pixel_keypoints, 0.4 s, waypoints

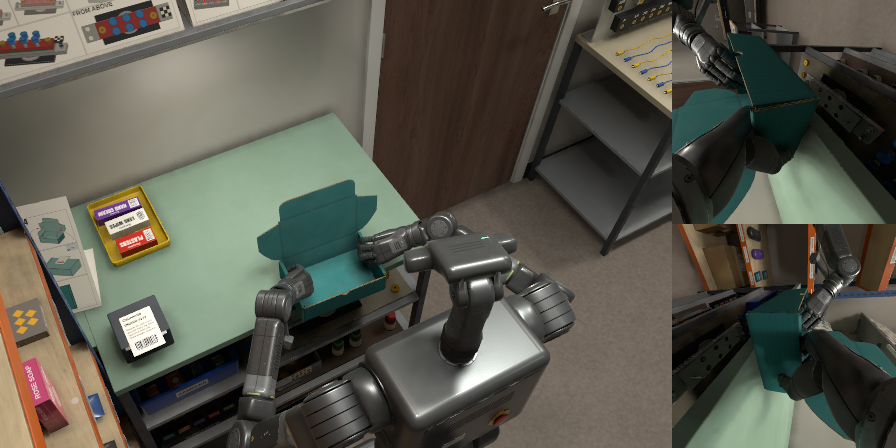R 85 76 1804, -55 5 84, -74 45 -51, 4, tips 10 39 122, 21 58 125, 5 58 123, -13 57 122, -27 58 109. L -122 159 1758, -40 -6 91, -89 27 -37, 3, tips 15 -38 124, 21 -56 125, 4 -56 124, -12 -54 120, -27 -55 109. Base. Camera 2360, 2 -62 -78

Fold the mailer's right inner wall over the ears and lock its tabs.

R563536504533539499529543500t502531484i498477490m500495497r500499500l500500500 L468603503450594504455592502t507461477i498522488m501506497r501505498l500500500 B500500500
